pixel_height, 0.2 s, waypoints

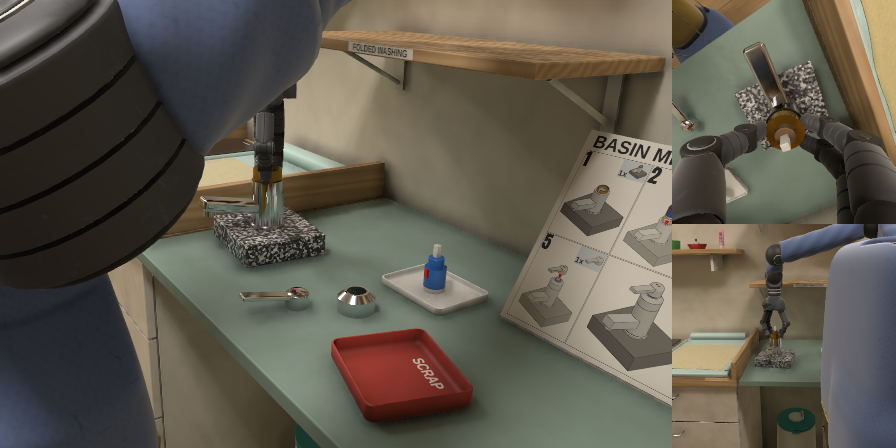R -112 289 1096, 0 100 0, -3 0 100, 40, tips 0 -32 176, 15 30 177, -15 31 177. Camera 439, 1 34 94, 100 -3 0

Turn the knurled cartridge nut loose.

R267168146500452500485t500518495i500487497m500487497
